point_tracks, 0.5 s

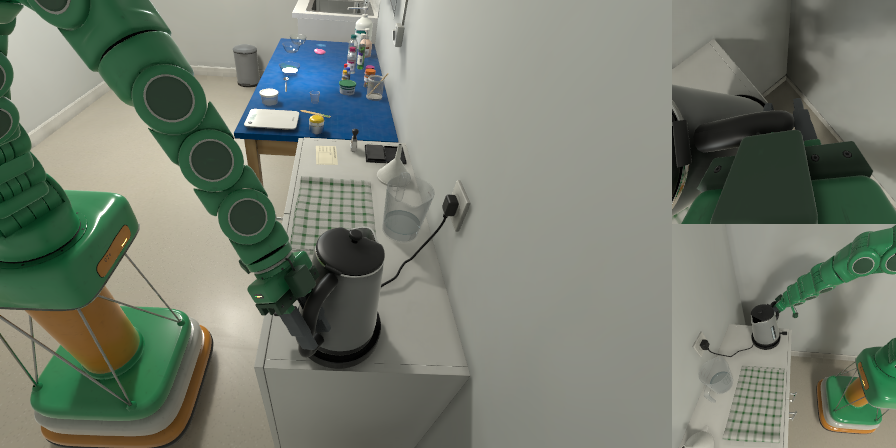R -35 171 523, 44 86 25, -52 47 -71, 28. Camera 641, 5 -73 -68
0: (276.2, 268.3, 0.493)
1: (321.3, 321.3, 0.540)
2: (304.2, 342.6, 0.506)

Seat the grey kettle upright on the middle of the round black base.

0: (269.4, 286.2, 0.498)
1: (313.2, 338.7, 0.541)
2: (306.0, 348.4, 0.528)
